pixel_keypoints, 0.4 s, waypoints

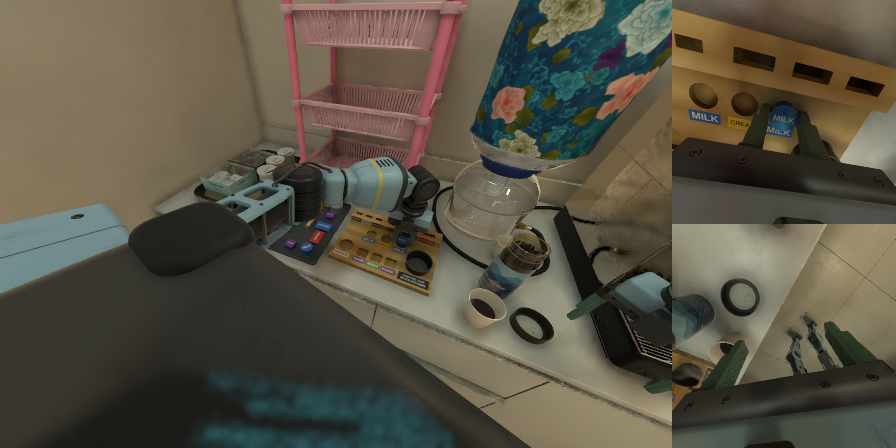R 444 195 358, 0 73 68, 30 65 -70, 100. L 209 51 701, 0 73 68, 90 31 -32, 35. Base. Head 39 43. Camera 549, 0 -73 -68

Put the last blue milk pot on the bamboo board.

R853628499736628500823745500 L574478498576527496556517500 B500500500 E498500
